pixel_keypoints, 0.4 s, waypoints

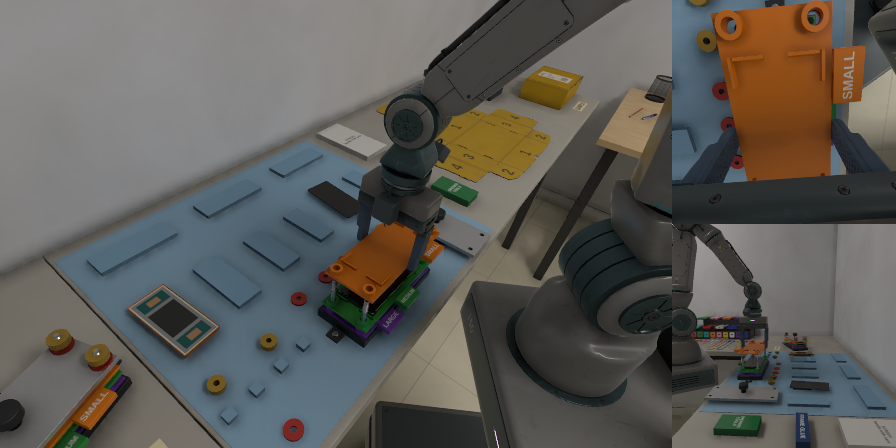R 83 36 643, -9 77 63, 78 45 -44, 87. Base. Camera 543, 9 -77 -63

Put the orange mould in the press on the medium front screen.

R562460525525527518573570527 B500500500
